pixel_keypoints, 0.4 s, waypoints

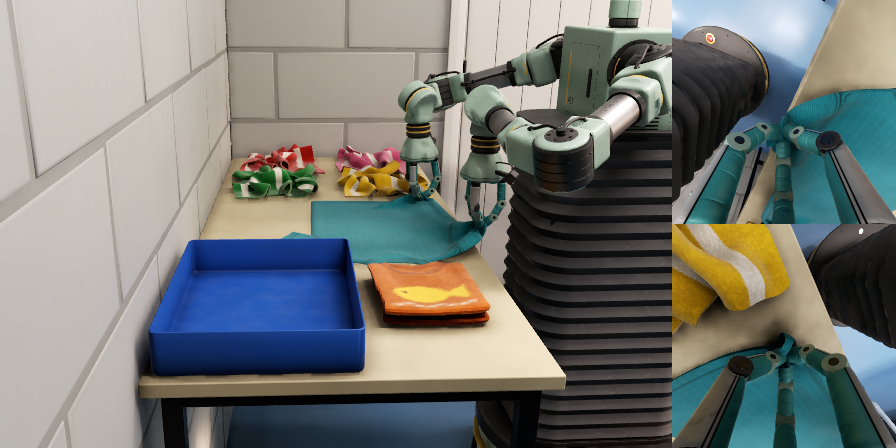R 212 -75 1739, 6 95 32, 54 23 -81, 3, tips 0 -5 146, 9 6 145, -9 8 146. L 307 -8 1456, 1 95 32, -57 27 -77, 2, tips 0 7 147, 7 -7 147, -9 -6 146. Base. Camera 506, 1 -95 -31

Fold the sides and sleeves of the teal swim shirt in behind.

R575384500573449510589456491t500531474i465480467m538476462 L634395495627484483639471507t500466473i463524460m537522463 B500500500
